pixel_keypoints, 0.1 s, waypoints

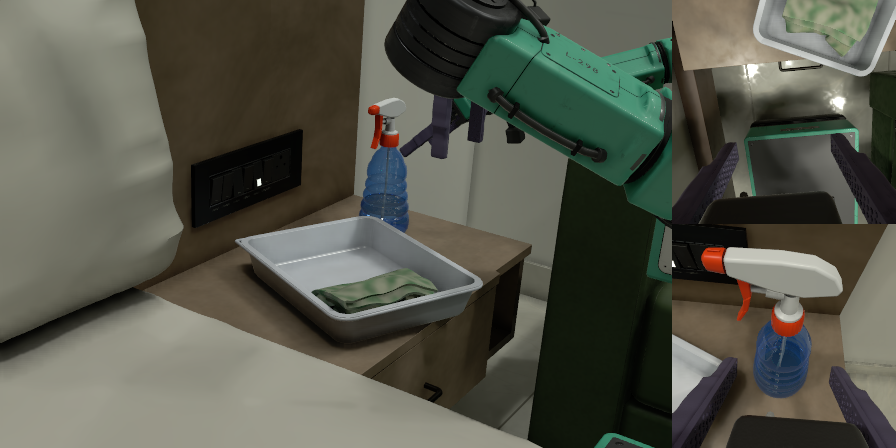R 145 -136 1577, -62 47 63, 57 -28 77, 80. L 146 -101 1109, -5 93 37, 57 -28 77, 80. Camera 624, 5 -93 -37

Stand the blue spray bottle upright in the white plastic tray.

R634321501570388500598370500 L630222500639360500600386500
